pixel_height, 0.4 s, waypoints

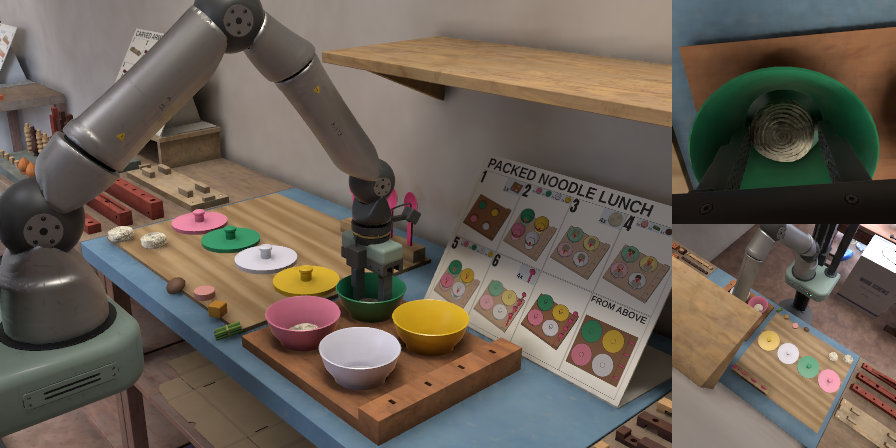R 52 609 1201, 0 100 1, 62 1 -78, 56. Base. Camera 650, -1 36 93, 100 2 0

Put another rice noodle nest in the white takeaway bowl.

R370294053500500500501 B500500500
